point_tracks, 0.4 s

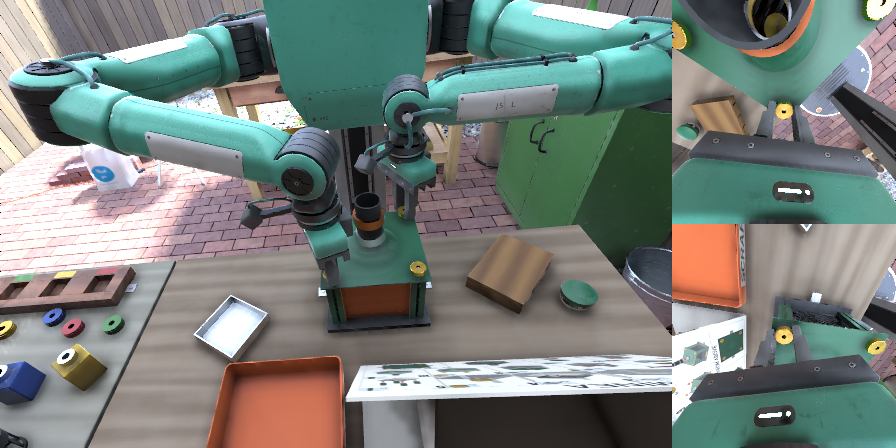R -11 80 553, 12 75 66, -33 -59 73, 25. L 134 -31 651, 13 74 66, -47 -54 70, 24. Base. Camera 1392, -12 -75 -65
0: (317.6, 216.1, 0.475)
1: (333.0, 280.3, 0.537)
2: (324.5, 261.7, 0.570)
10: (404.2, 153.4, 0.572)
11: (396.8, 201.5, 0.666)
12: (410.5, 213.0, 0.635)
base: (0.000, 0.000, 0.000)

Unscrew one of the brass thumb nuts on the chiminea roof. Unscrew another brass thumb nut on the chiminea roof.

0: (318.3, 215.0, 0.473)
1: (335.1, 271.5, 0.547)
2: (324.4, 268.4, 0.555)
10: (403.8, 152.0, 0.571)
11: (397.9, 205.8, 0.652)
12: (408.3, 206.8, 0.646)
